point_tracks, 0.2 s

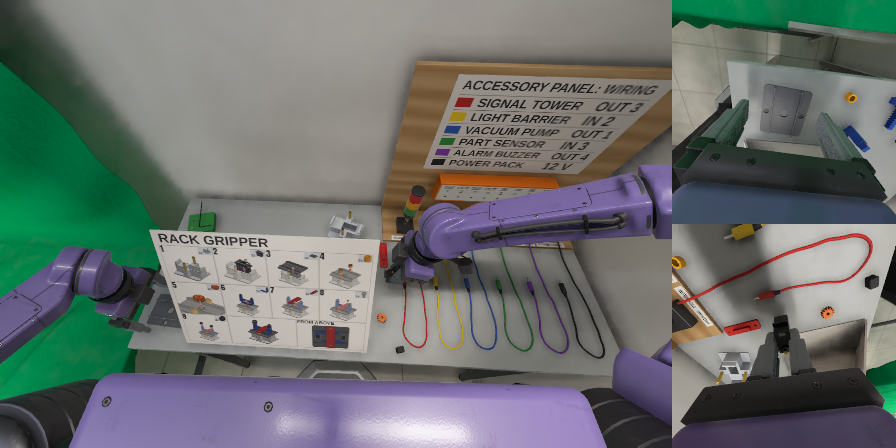R 144 115 630, -20 50 84, -13 84 -53, 19. L -429 192 633, 0 54 84, 12 -84 53, 94. Base. Head 1 58. Camera 1536, 0 -54 -84
0: (420.7, 251.1, 0.529)
1: (396.6, 264.7, 0.641)
2: (396.5, 280.3, 0.620)
10: (117.4, 287.6, 0.532)
11: (163.5, 281.5, 0.664)
12: (140.1, 330.1, 0.603)
base: (0.000, 0.000, 0.000)
head: (0.026, 1.004)

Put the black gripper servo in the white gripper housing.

0: (423.8, 215.0, 0.532)
1: (399.5, 237.7, 0.639)
2: (399.0, 245.1, 0.628)
10: (117.7, 287.3, 0.532)
11: (163.7, 281.3, 0.664)
12: (140.3, 329.8, 0.603)
